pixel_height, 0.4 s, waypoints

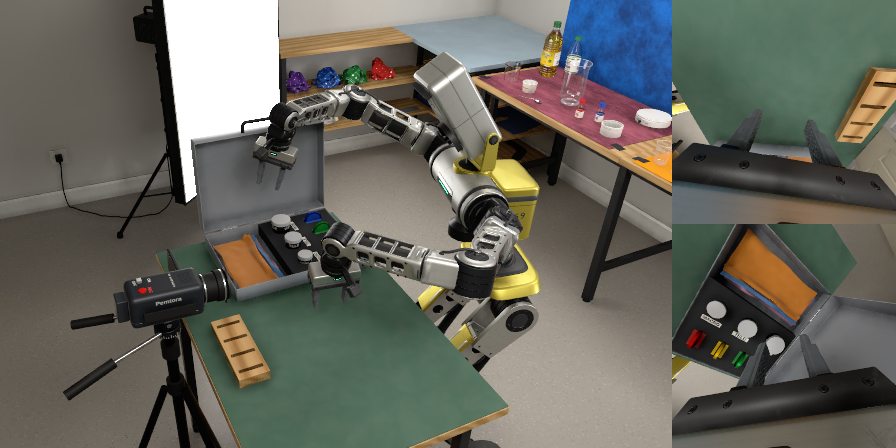R -162 880 1579, -22 97 7, -95 -23 20, 44. L 14 977 1192, -7 97 23, -96 0 -29, 60. Base. Camera 1130, 2 54 84, 100 -3 0

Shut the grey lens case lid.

R272153324483542528497 L329298153 B500500500
